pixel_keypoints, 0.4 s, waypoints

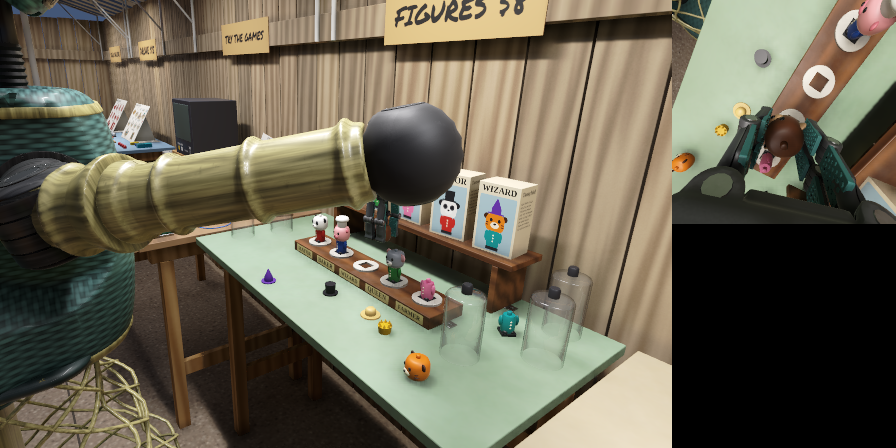R 107 15 1034, -2 95 32, 63 -24 74, 42. Base. Camera 505, 2 -95 -32

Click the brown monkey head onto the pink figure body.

R584454441578538441582526444 B500500500
